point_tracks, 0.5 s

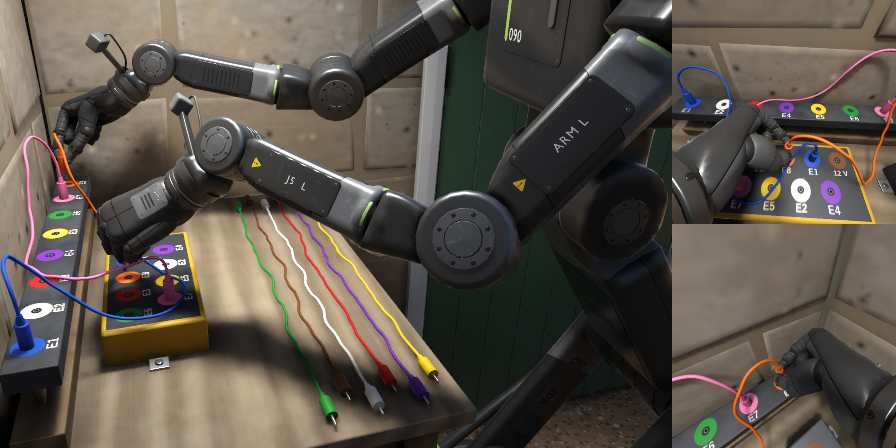R -459 -117 998, -33 93 -14, -85 -23 48, 2, tips 15 34 124, 16 59 126, 7 44 64, -10 43 57, -22 41 52. L -288 29 802, -38 53 76, 79 -24 57, 2, tips 15 -34 125, 16 -58 126, 6 -45 64, -10 -43 57, -22 -41 52. Base. Camera 460, 2 -91 -41
0: (90.7, 89.4, 1.015)
1: (67.3, 154.6, 0.993)
2: (59.0, 152.3, 1.003)
3: (0.015, 0.034, 0.124)
4: (0.016, 0.059, 0.126)
5: (0.007, 0.044, 0.064)
6: (-0.010, 0.043, 0.057)
7: (-0.022, 0.041, 0.052)
10: (133.8, 193.7, 0.711)
11: (130.7, 242.0, 0.808)
12: (114.4, 246.3, 0.795)
13: (0.015, -0.034, 0.125)
14: (0.016, -0.058, 0.126)
15: (0.006, -0.045, 0.064)
16: (-0.010, -0.043, 0.057)
17: (-0.022, -0.041, 0.052)
base: (0.000, 0.000, 0.000)

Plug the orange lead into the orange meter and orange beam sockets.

0: (92.1, 90.2, 1.018)
1: (68.1, 154.9, 0.995)
2: (60.7, 152.9, 1.005)
3: (0.016, 0.042, 0.122)
4: (0.017, 0.051, 0.124)
5: (0.006, 0.044, 0.064)
6: (-0.010, 0.042, 0.057)
7: (-0.021, 0.041, 0.052)
10: (134.1, 195.7, 0.711)
11: (131.0, 243.7, 0.808)
12: (116.4, 247.7, 0.797)
13: (0.016, -0.043, 0.123)
14: (0.018, -0.049, 0.123)
15: (0.006, -0.045, 0.065)
17: (-0.021, -0.041, 0.051)
